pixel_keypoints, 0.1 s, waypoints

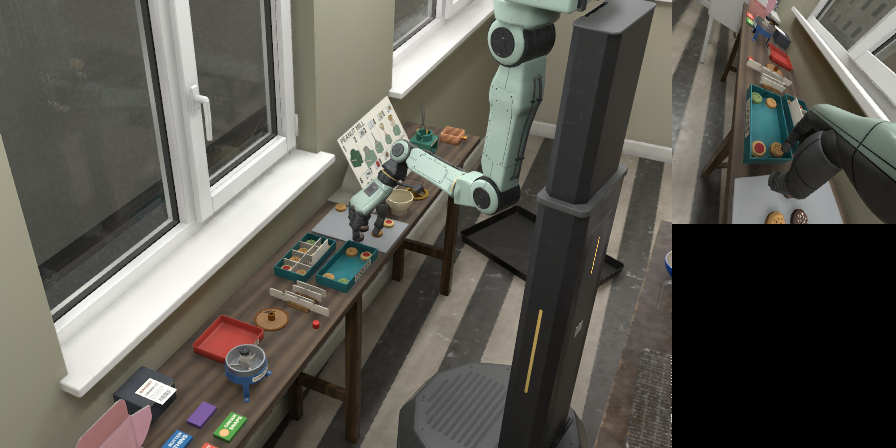R 91 27 2225, -4 80 60, -87 26 -41, 24, tips 19 26 149, 20 86 150, 8 52 90, -13 49 80. Camera 1321, -1 -83 -55

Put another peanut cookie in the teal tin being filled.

R542456510542497516529507512t500500500i500500500m500500500r500500500
